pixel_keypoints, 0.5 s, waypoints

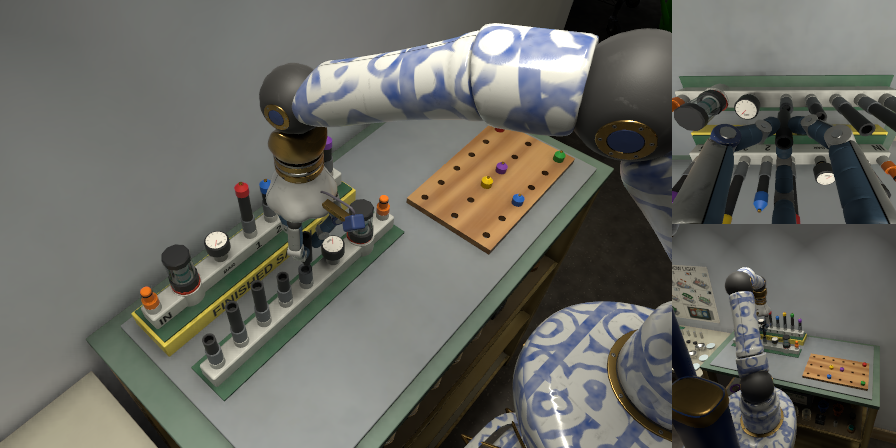R -43 25 788, 1 63 77, -96 23 -18, 12, tips 0 -13 146, 12 7 146, -13 7 146. Base. Camera 770, -1 -64 -77

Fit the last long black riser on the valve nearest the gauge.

R463440502474524500460529503t500511495i486491492m513493493
